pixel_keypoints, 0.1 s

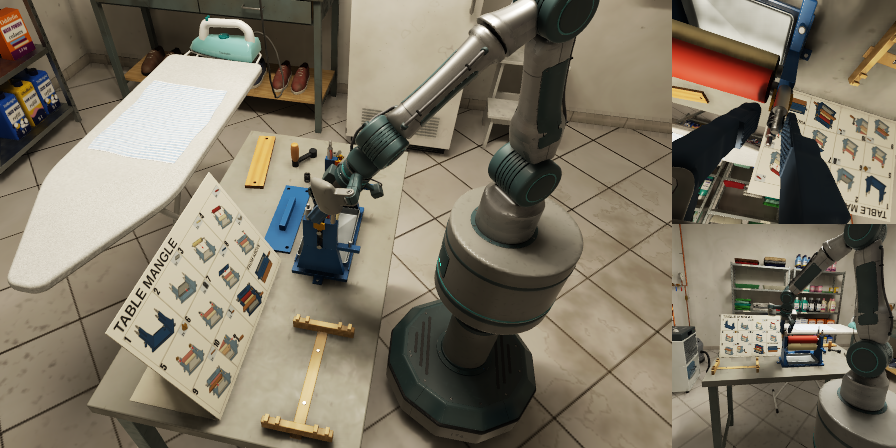R -43 -18 1024, -51 53 68, -20 69 -69, 30. Base. Camera 919, 2 -71 -71

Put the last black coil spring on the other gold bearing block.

R511434491485471492480494492 B500500500
